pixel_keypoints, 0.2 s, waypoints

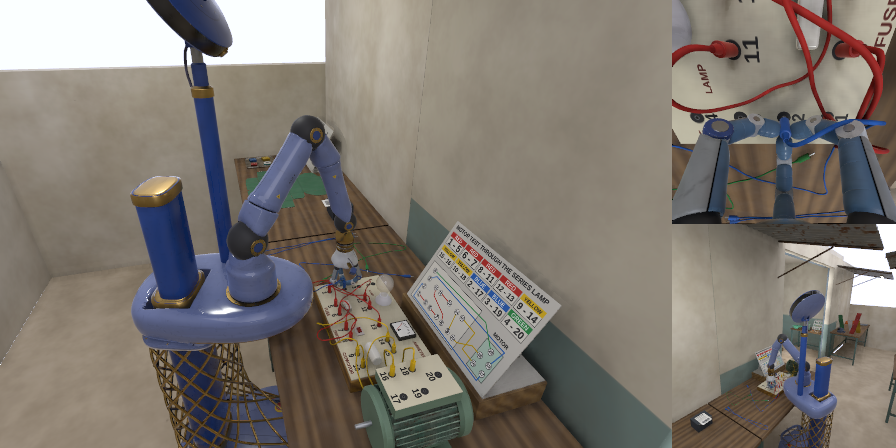R 29 214 1357, -1 88 47, -97 -11 20, 7, tips 0 -13 133, 10 9 133, -6 4 130. Base. Camera 909, 1 -88 -48

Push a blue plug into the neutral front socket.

R508546502510588503505588501t500505497i495494496m500500500
